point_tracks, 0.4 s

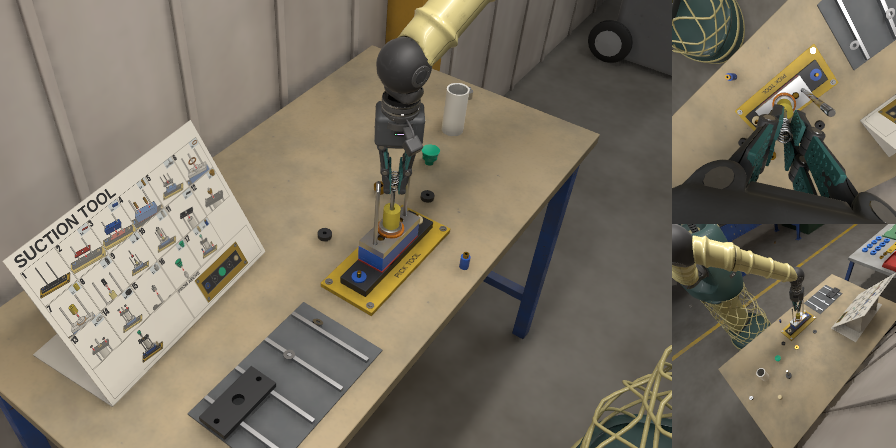R 105 -82 1310, -1 72 69, -100 -4 3, 13. Base. Camera 1058, 1 -72 -69
0: (398.4, 122.0, 1.227)
1: (403.1, 177.2, 1.310)
2: (384.7, 176.5, 1.311)
base: (0.000, 0.000, 0.000)

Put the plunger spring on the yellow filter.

0: (398.2, 123.9, 1.230)
1: (399.3, 178.7, 1.313)
2: (388.1, 178.3, 1.314)
